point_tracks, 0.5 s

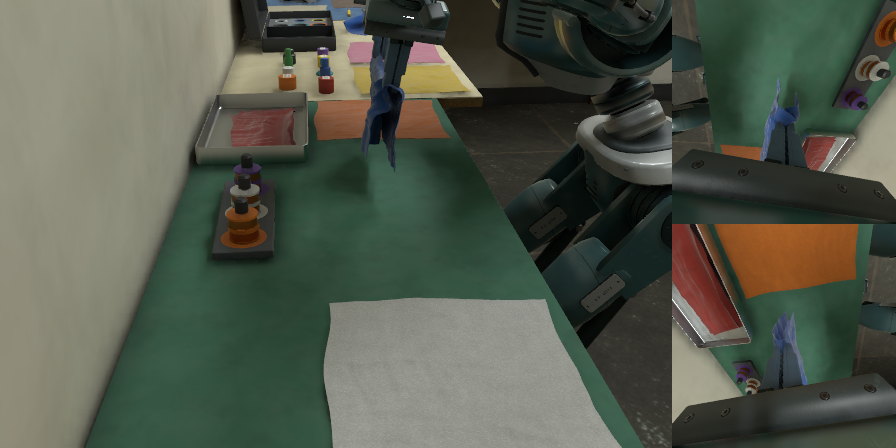R 76 -297 1203, -14 95 27, 99 12 11, 2. L 81 -208 1022, -16 80 58, -99 -12 -11, 1. Base. Camera 449, -1 -89 -45
0: (390.2, -21.9, 1.171)
1: (372.6, 50.0, 1.202)
2: (385.0, 51.8, 1.204)
10: (408.2, 0.3, 0.952)
11: (383.3, 80.0, 1.021)
12: (397.5, 82.0, 1.023)
base: (0.000, 0.000, 0.000)

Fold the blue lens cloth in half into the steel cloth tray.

0: (390.3, -21.9, 1.171)
1: (373.2, 50.1, 1.202)
2: (384.5, 51.8, 1.205)
10: (408.3, 0.4, 0.952)
11: (383.8, 80.1, 1.021)
12: (397.2, 82.0, 1.023)
